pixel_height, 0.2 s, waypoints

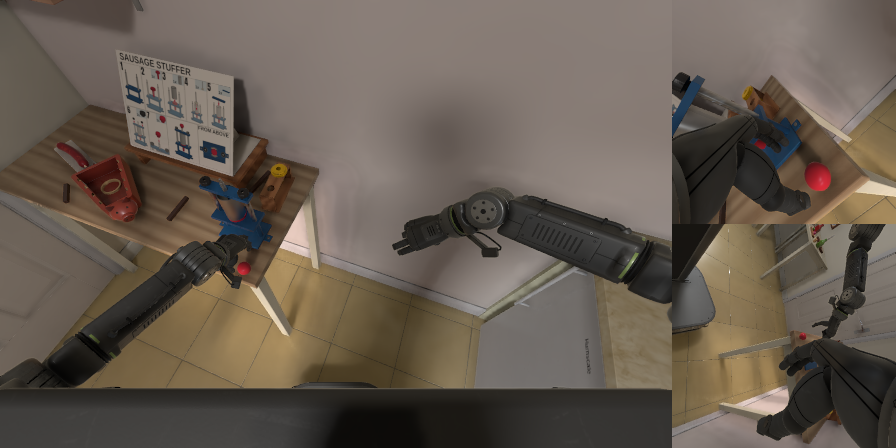R 181 597 327, -2 93 37, -95 10 -31, 60, tips 13 3 104, 20 75 106, 5 76 105, -9 34 55, -18 33 50. L -259 707 343, -16 99 6, -35 0 -94, 58, tips 13 -4 104, 20 -74 106, 5 -75 105, -8 -34 55, -18 -33 50. Base. Head 0 57. Camera 790, 0 84 54, 100 0 0

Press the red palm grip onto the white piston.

R413243194t500500500i500499500m500501500r500500499l500500500 L242262061500499500501t500501500i500500500m500500500r500500500l500500500 B500500500
